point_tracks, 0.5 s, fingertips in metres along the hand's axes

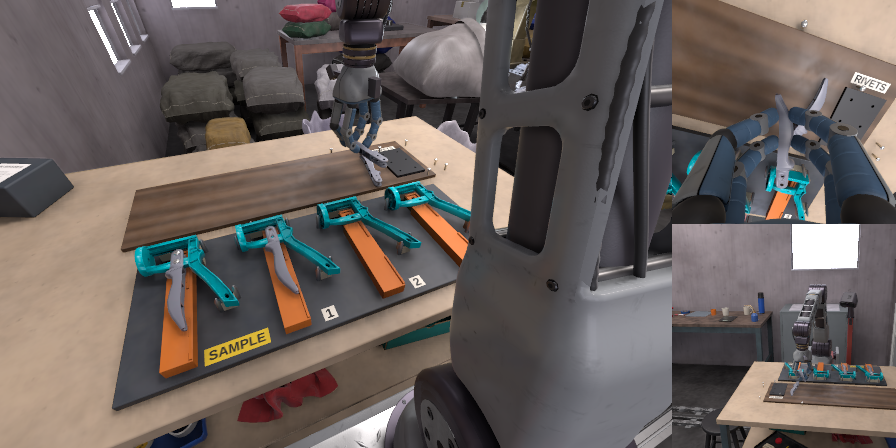R 42 -180 591, 0 73 68, 77 -43 47, 9, tips 18 -12 146, 18 13 146, -18 15 146, -18 -13 147. Base. Head -22 42. Camera 359, 0 -74 -68
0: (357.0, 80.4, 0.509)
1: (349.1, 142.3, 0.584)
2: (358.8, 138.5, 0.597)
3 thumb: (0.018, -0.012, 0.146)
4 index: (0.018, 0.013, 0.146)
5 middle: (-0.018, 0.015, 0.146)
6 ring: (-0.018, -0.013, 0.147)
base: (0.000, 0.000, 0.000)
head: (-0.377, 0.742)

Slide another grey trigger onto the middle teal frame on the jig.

0: (360.2, 87.0, 0.479)
1: (355.1, 151.5, 0.554)
2: (359.0, 147.4, 0.567)
3 thumb: (0.018, -0.004, 0.143)
4 index: (0.018, 0.000, 0.141)
5 middle: (-0.018, 0.002, 0.142)
6 ring: (-0.018, 0.000, 0.142)
